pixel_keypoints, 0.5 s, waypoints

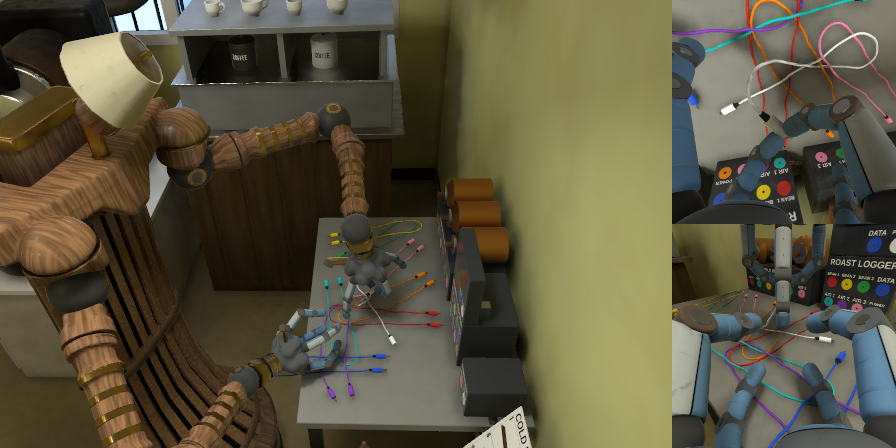R -22 301 1566, 77 -39 50, 45 89 0, 76, tips 0 -48 179, 47 0 179, 0 48 179, -48 0 179. L 117 194 1629, 23 64 73, -63 -48 61, 5, tips 0 12 162, 116 0 176, 0 -13 162, -115 0 177. Base. Camera 1328, -5 -77 -64

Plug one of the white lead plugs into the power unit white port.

R469676511496625508509661509t500508500i493500500m500491500r509500500 L531560500536593498540598502t500477478i500500500m500535463r499500499 B500500500
